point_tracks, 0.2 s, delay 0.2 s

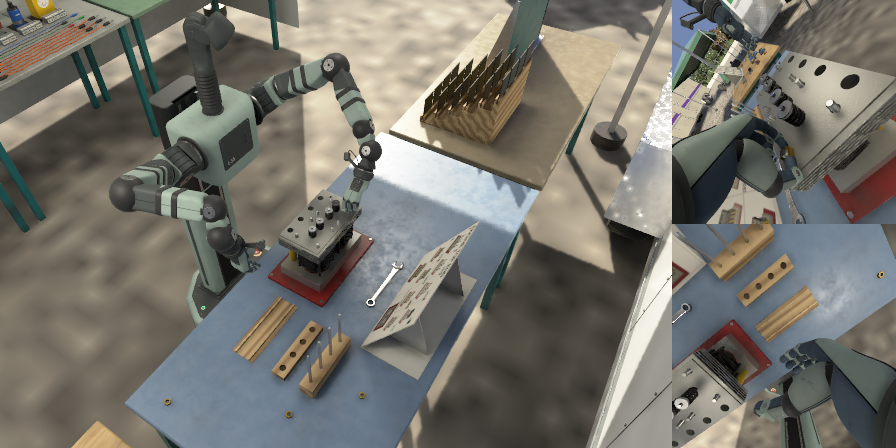R -215 84 1482, 46 -22 86, -27 89 37, 60, tips 12 3 105, 17 75 106, 3 76 105, -11 76 102. L 49 -47 1714, 2 68 73, 51 -64 58, 6, tips 15 -26 90, 16 -51 91, 5 -37 53, -8 -35 48. Base. Camera 1428, -1 -68 -74
0: (230.9, 265.7, 1.378)
1: (261.0, 240.7, 1.467)
2: (254.7, 265.6, 1.497)
3: (0.012, 0.003, 0.105)
4: (0.017, 0.075, 0.106)
5: (0.003, 0.076, 0.105)
6: (-0.011, 0.076, 0.102)
10: (350.3, 180.9, 1.626)
11: (352.2, 205.9, 1.721)
12: (348.2, 210.8, 1.707)
13: (0.015, -0.026, 0.090)
14: (0.016, -0.051, 0.091)
15: (0.005, -0.037, 0.053)
16: (-0.008, -0.035, 0.048)
base: (0.000, 0.000, 0.000)

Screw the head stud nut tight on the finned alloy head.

0: (230.9, 266.2, 1.378)
1: (260.9, 240.9, 1.467)
2: (254.6, 266.1, 1.496)
3: (0.012, 0.002, 0.105)
6: (-0.011, 0.077, 0.102)
10: (350.3, 181.7, 1.624)
11: (353.3, 207.2, 1.718)
12: (346.8, 210.8, 1.708)
13: (0.015, -0.025, 0.090)
14: (0.016, -0.052, 0.091)
16: (-0.008, -0.034, 0.048)
